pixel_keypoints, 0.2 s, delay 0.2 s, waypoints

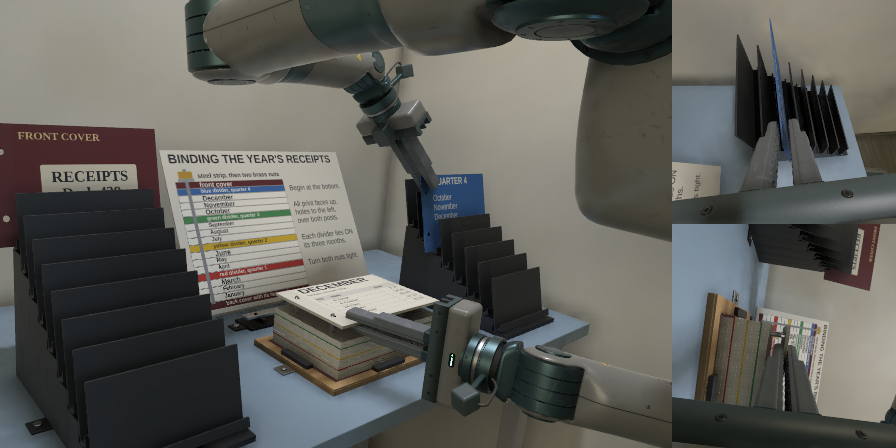R 29 133 797, -83 -19 53, 9 -97 -21, 4. L 176 -81 1102, 52 71 46, 68 -2 -73, 14. Base. Camera 383, 10 -97 -21

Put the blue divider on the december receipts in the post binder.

R598680501518658501520624498 L561362500594434504585435495 B500500500
